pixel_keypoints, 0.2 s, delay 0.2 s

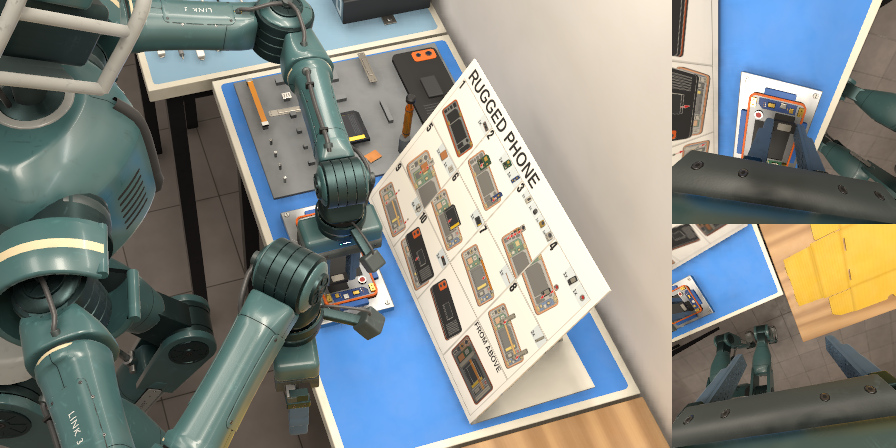R -51 178 1257, -2 61 79, 14 79 -60, 110. L 2 72 1598, -3 61 79, -95 22 -21, 29. Base. Camera 1360, 2 -61 -79

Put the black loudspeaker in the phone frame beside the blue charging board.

R454644500 L503500501487580501515569500
